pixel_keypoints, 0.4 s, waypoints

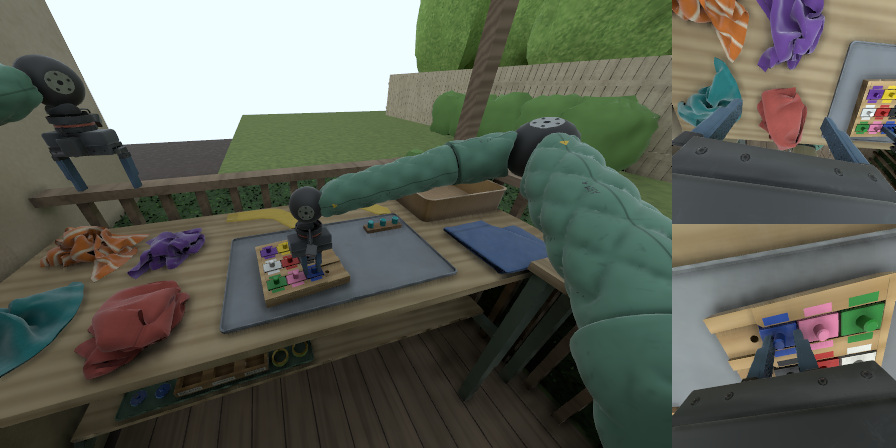R -70 130 655, 0 85 53, -92 20 -32, 27. L -552 -97 544, 0 85 53, 99 -8 14, 110. Camera 1314, 0 -85 -53

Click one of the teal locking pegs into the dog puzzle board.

R475513503484561503468567503 L244360500303437500243441500
